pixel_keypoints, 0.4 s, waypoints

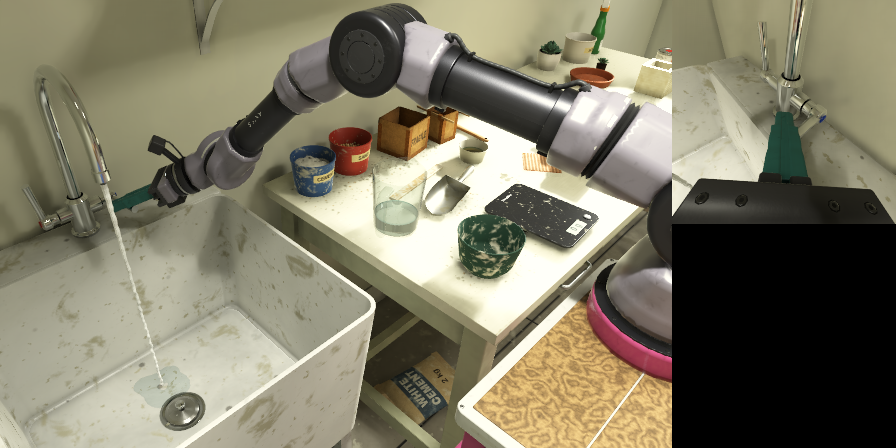R -422 -35 1049, -91 33 23, -1 -59 81, 0. Camera 966, 0 -81 -59

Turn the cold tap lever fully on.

R334444502280482502283473502
